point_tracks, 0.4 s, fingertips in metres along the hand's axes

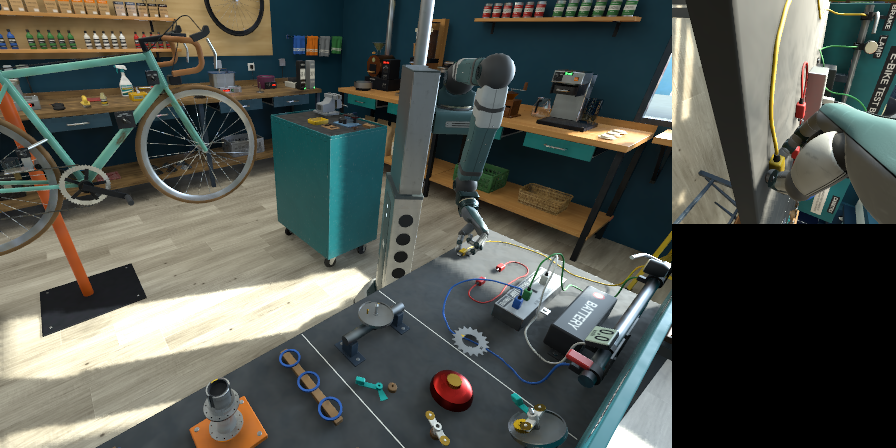R 402 83 1065, -59 80 -15, 68 38 -63, 5, tips 15 33 123, 16 62 124, 6 43 69. Base. Camera 597, 2 -87 -49
0: (482.9, 219.0, 1.083)
1: (459.3, 247.6, 1.073)
2: (466.6, 251.0, 1.057)
3 thumb: (0.015, 0.033, 0.123)
4 index: (0.016, 0.062, 0.124)
5 middle: (0.006, 0.043, 0.069)
base: (0.000, 0.000, 0.000)

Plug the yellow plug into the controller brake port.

0: (484.5, 212.5, 1.067)
1: (461.5, 242.5, 1.060)
2: (467.3, 245.1, 1.046)
3 thumb: (0.016, 0.040, 0.121)
4 index: (0.017, 0.056, 0.123)
5 middle: (0.006, 0.043, 0.066)
